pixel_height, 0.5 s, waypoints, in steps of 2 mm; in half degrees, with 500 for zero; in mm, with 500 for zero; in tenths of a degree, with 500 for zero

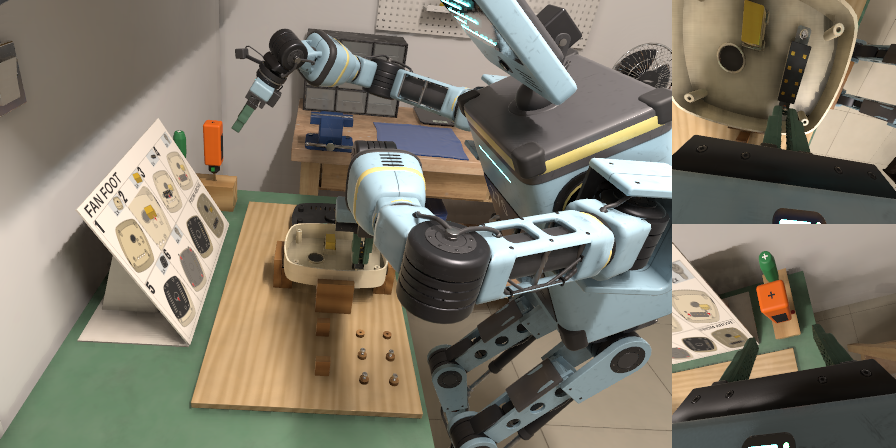R -197 415 1182, -52 85 0, 0 0 100, 76. L 96 535 804, 1 100 8, 100 -1 2, 8. Base. Camera 1450, 5 50 86, 100 -9 0

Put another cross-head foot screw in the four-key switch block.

R240119517 L360257456500500500492 B500500500
